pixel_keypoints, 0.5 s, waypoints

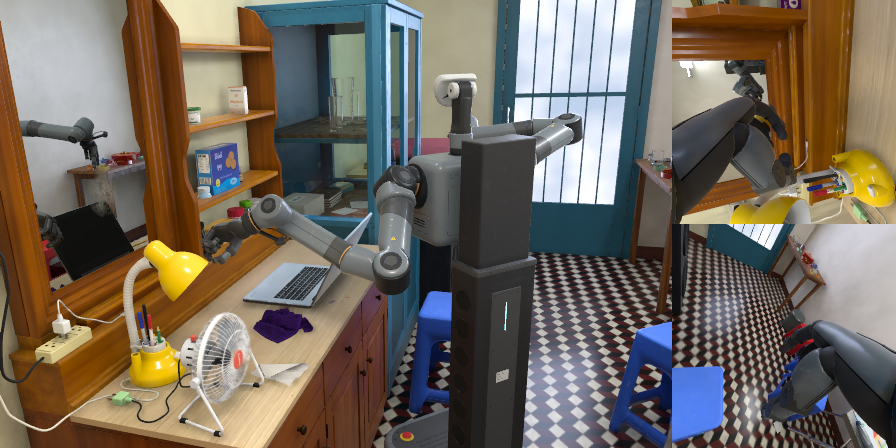R 575 -198 2186, 4 96 27, 82 -19 54, 52, tips 16 -1 124, 28 93 125, 6 43 74, -13 41 66. L -337 98 1476, -55 77 -32, 71 23 -67, 9, tips 18 -28 108, 26 -64 110, 6 -44 75, -13 -40 66. Base. Camera 741, -3 -96 -28

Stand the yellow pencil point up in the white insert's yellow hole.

R644379500636426499651422502t500500500i500500500m500500500r500500499 L405483499384541505377535509t500500500i500500500m500500500r500499499 B500500500
